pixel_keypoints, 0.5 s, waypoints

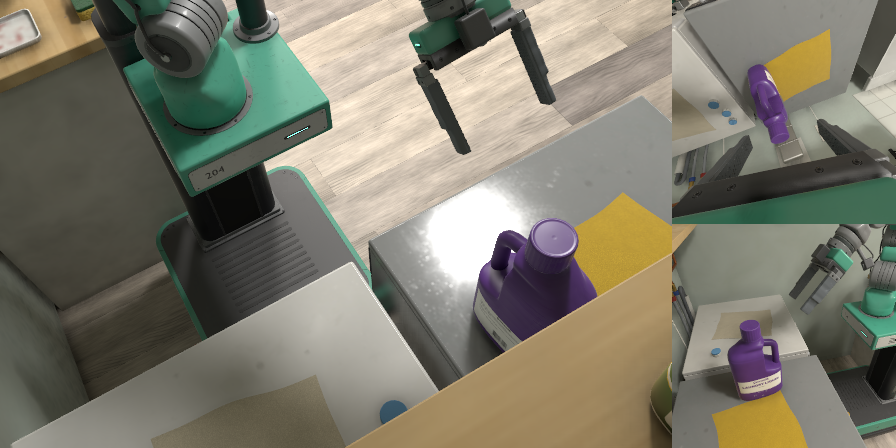R 203 -128 831, 47 83 32, 86 -51 5, 110. Camera 1007, -8 -52 -85

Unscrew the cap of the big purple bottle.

R708293539660447502769434485
